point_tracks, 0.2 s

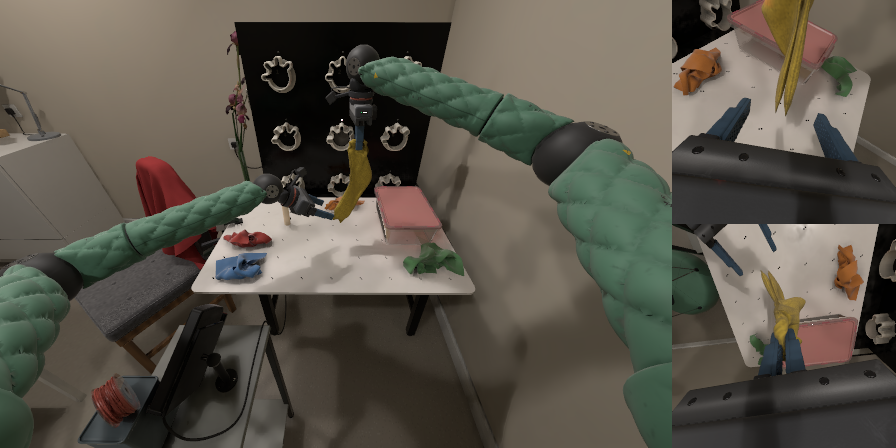R 71 -245 755, 0 80 60, -10 -60 80, 6. L -38 -51 832, 77 24 59, 39 55 -74, 85. Base. Head 2 36. Camera 637, 0 -80 -60
0: (359.9, 101.9, 0.683)
1: (358.4, 145.7, 0.745)
2: (357.0, 142.9, 0.766)
10: (293.3, 197.3, 0.762)
11: (329.5, 216.1, 0.794)
12: (318.6, 200.6, 0.871)
base: (0.000, 0.000, 0.000)
head: (0.035, 0.630)

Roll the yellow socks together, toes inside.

0: (359.8, 101.9, 0.683)
1: (358.4, 145.8, 0.745)
2: (356.9, 142.9, 0.766)
10: (293.3, 197.4, 0.762)
11: (329.5, 216.2, 0.794)
12: (318.6, 200.7, 0.871)
head: (0.034, 0.628)
